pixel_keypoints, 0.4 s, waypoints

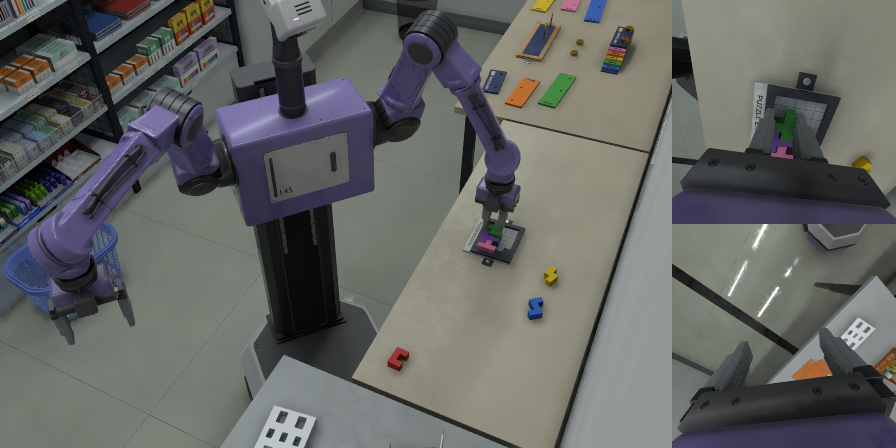R -414 179 1213, 6 73 69, 94 -28 21, 94. L 392 -1 1716, 6 73 68, 88 28 -38, 27. Base. Camera 1233, -6 -73 -69

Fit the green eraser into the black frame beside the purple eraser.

R244582500232665500297635500 L659447503662505503647498502
